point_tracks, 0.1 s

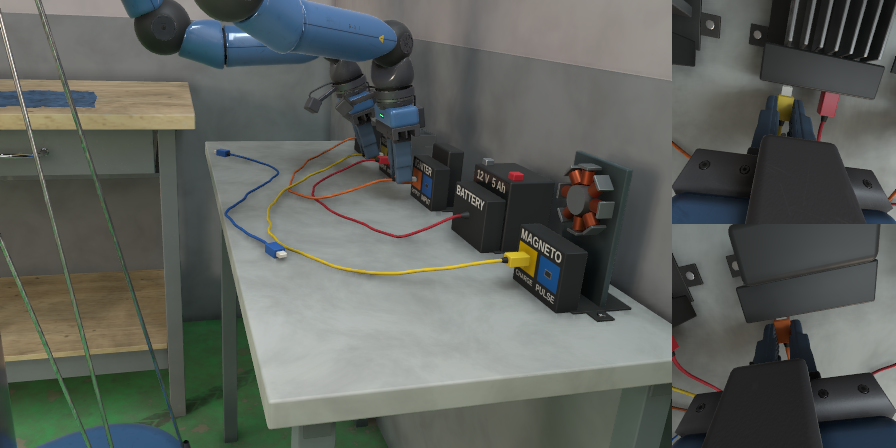R 115 -90 1117, 12 93 36, 24 33 -91, 16. L 69 -151 1290, 30 87 39, 24 33 -91, 16. Base. Camera 1162, 4 -94 -33
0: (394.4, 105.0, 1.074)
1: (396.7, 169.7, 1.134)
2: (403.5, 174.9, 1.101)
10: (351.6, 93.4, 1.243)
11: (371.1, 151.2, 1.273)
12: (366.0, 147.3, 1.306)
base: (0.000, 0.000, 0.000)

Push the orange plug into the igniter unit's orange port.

0: (398.6, 104.7, 1.075)
1: (402.3, 170.5, 1.128)
2: (406.1, 173.4, 1.109)
10: (354.9, 93.1, 1.244)
11: (373.2, 149.9, 1.282)
12: (370.3, 147.8, 1.300)
